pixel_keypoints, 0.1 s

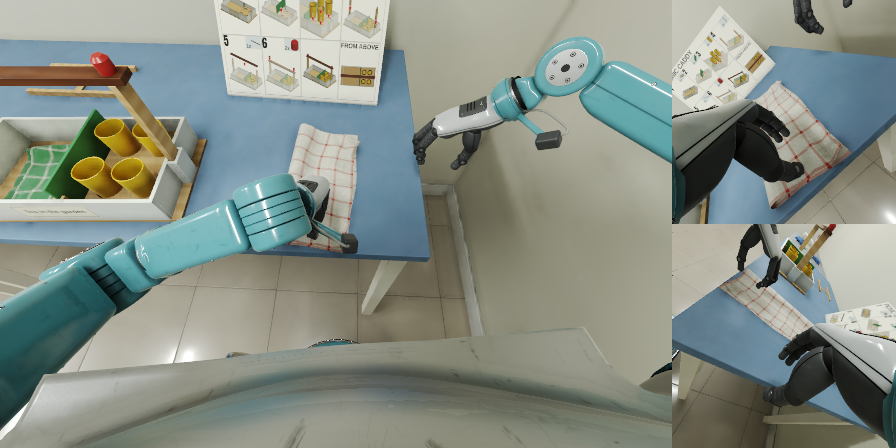R 206 -128 530, 0 48 88, -96 -24 13, 51, tips 15 14 125, 21 79 126, 4 79 125. L -35 -9 501, 0 47 88, -16 87 -47, 46, tips 15 -16 124, 21 -77 126, 4 -77 125. Base. Camera 488, 0 -47 -88

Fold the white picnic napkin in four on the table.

R626327501617409502584398500t500500500i500500500m500500500 L473442539476517535481477528t500500500i500500500m500500500 B500500500
